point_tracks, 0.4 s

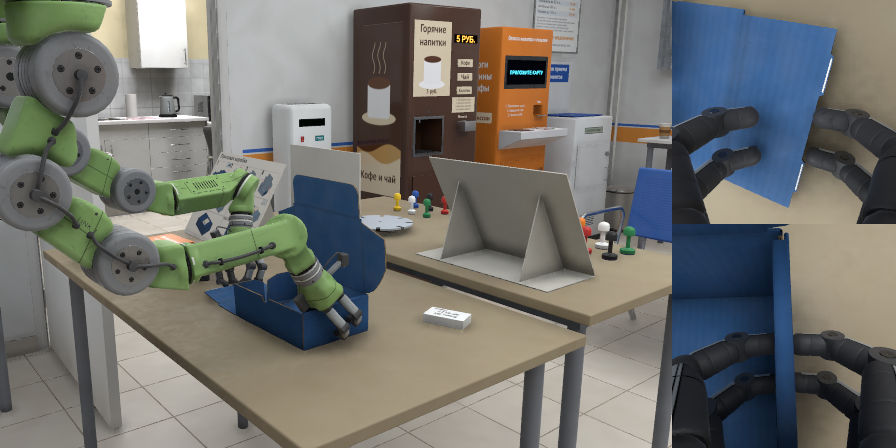R 14 211 1319, 43 75 51, 62 16 -76, 6, tips 19 -10 127, 18 12 126, -18 12 128, -18 -10 127. L -236 157 1602, 0 99 -13, -76 8 65, 40, tips 18 29 132, 18 -27 131, -18 -27 131, -18 27 131. Base. Camera 510, 0 -98 -22
0: (315.5, 286.0, 1.259)
1: (337.9, 326.0, 1.329)
2: (345.9, 329.6, 1.309)
3: (0.019, -0.010, 0.127)
4: (0.018, 0.012, 0.126)
5: (-0.018, 0.012, 0.128)
6: (-0.018, -0.010, 0.127)
10: (239.5, 238.3, 1.618)
11: (230.4, 287.4, 1.622)
12: (246.6, 286.8, 1.583)
13: (0.018, 0.029, 0.132)
14: (0.018, -0.027, 0.131)
15: (-0.018, -0.027, 0.131)
16: (-0.018, 0.027, 0.131)
base: (0.000, 0.000, 0.000)

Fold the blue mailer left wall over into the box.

0: (314.7, 294.2, 1.261)
1: (336.6, 335.2, 1.329)
2: (342.9, 338.2, 1.313)
3: (0.019, 0.001, 0.121)
4: (0.018, -0.007, 0.116)
5: (-0.018, -0.007, 0.116)
6: (-0.018, 0.008, 0.115)
10: (246.3, 240.2, 1.599)
11: (232.1, 287.4, 1.612)
12: (234.4, 288.8, 1.561)
13: (0.018, 0.023, 0.130)
14: (0.018, -0.027, 0.130)
16: (-0.018, 0.028, 0.131)
